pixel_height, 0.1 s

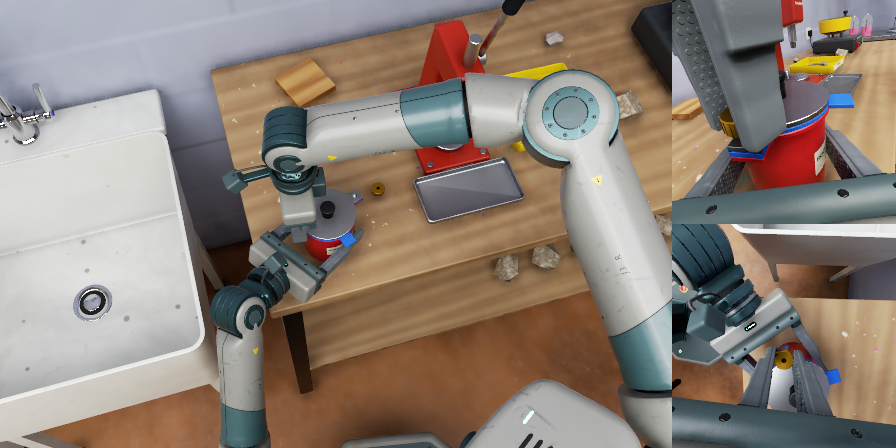R -57 929 451, -1 100 0, -16 0 99, 24. L 5 1013 504, 60 26 75, 78 0 -62, 89. Base. Camera 1055, 1 90 44, 100 -1 0

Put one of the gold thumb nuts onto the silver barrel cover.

R298227125500572499476 L334220043500500500490 B500500500
